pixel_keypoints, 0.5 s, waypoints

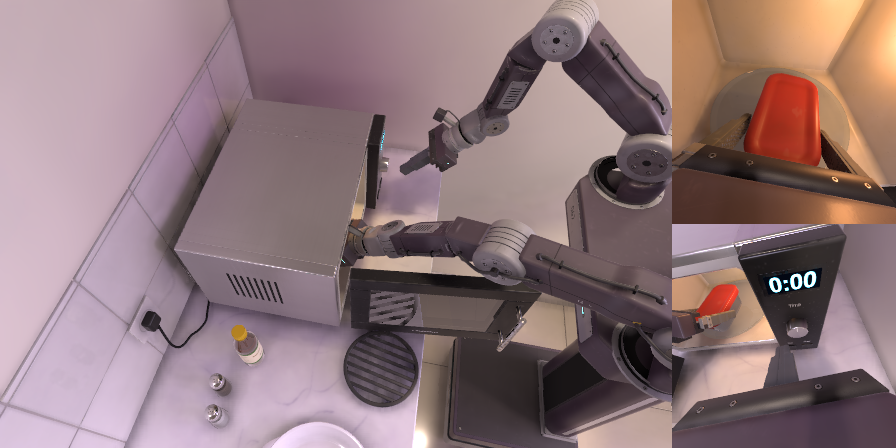R 188 -148 1173, -66 37 65, 7 -83 55, 0. L -43 56 1145, -66 9 74, 45 -75 49, 109. Camera 1026, -4 -56 -83

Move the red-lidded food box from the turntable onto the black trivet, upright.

R605384500 L514526500493506498472556503
